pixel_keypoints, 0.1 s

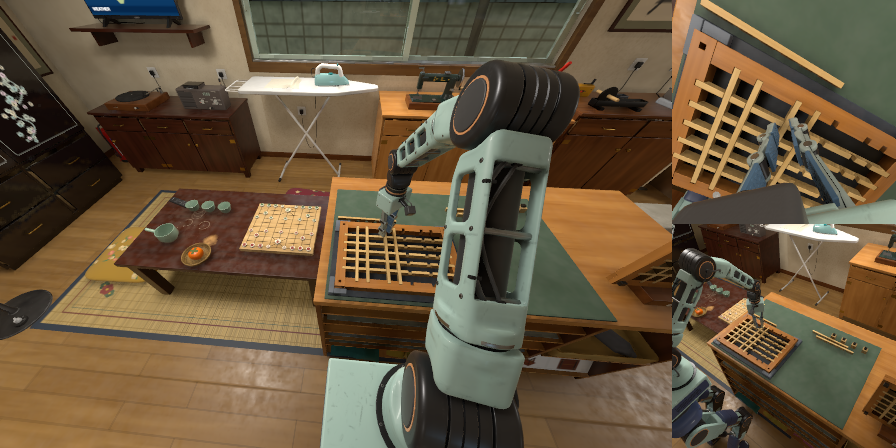R 181 20 816, 0 68 74, 78 -46 42, 20. Base. Head 5 48. Camera 695, 0 -67 -74

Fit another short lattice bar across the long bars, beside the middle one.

R549461529542502523547493528 B500500500 E500500
